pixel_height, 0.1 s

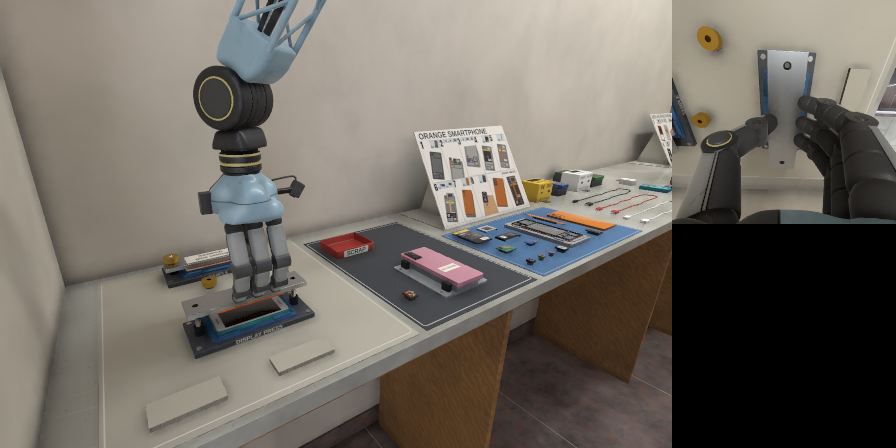R -141 276 525, 0 100 -1, 53 0 -85, 24, tips 0 -21 176, 30 26 178, 0 26 178, -30 26 178. Base. Camera 358, 0 33 94, 100 1 0

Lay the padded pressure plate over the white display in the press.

R251279079500500500485t500511496i500495498m500494498r500495499 B500500500
